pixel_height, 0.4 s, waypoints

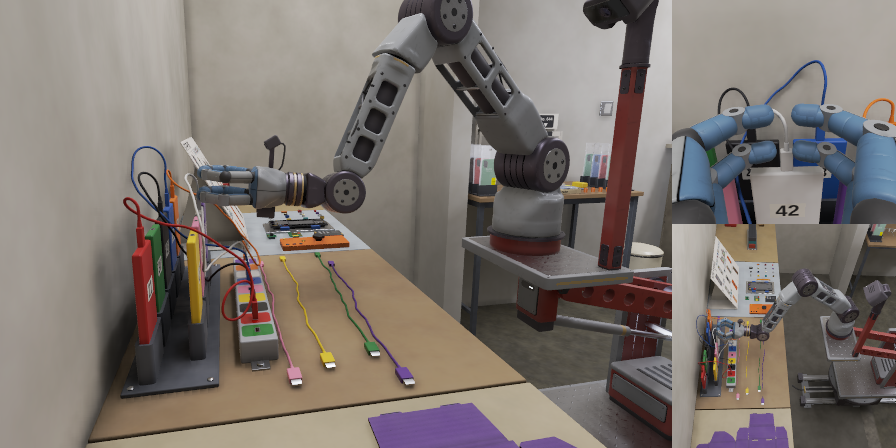R -234 99 793, -97 -10 -22, -22 0 97, 13, tips 18 -15 130, 18 14 130, -18 15 130, -18 -15 130. Base. Camera 310, 0 21 98, 100 0 0

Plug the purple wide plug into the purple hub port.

R197181211500500500504t500498500i500503500m500503501r500498501 B500500500
